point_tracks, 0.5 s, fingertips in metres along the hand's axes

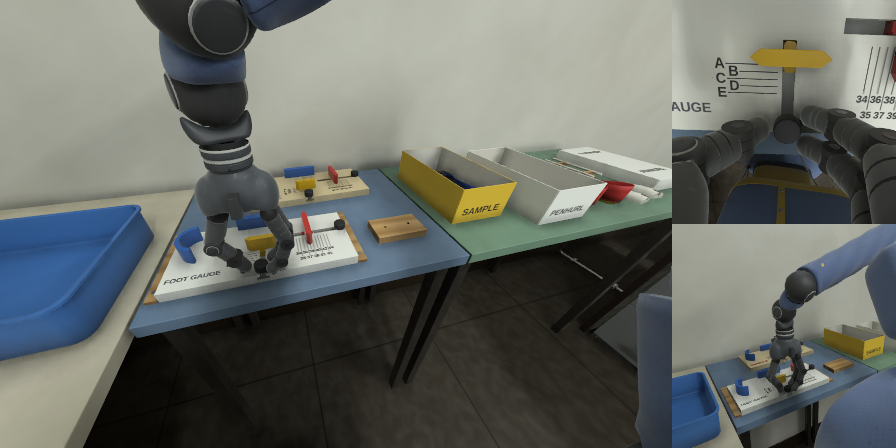R -140 65 402, 0 81 59, 97 -14 18, 25, tips 0 -24 177, 15 24 178, -15 23 178. Base. Camera 335, 0 -81 -59
0: (240.5, 201.3, 0.332)
1: (243.9, 261.4, 0.398)
2: (270.2, 257.3, 0.406)
3 thumb: (0.000, -0.024, 0.177)
4 index: (0.015, 0.024, 0.178)
5 middle: (-0.015, 0.023, 0.178)
base: (0.000, 0.000, 0.000)

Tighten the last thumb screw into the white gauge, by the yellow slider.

0: (240.7, 202.5, 0.329)
1: (250.9, 267.6, 0.386)
2: (264.0, 253.9, 0.413)
3 thumb: (0.000, -0.019, 0.177)
4 index: (0.015, 0.020, 0.179)
5 middle: (-0.015, 0.019, 0.179)
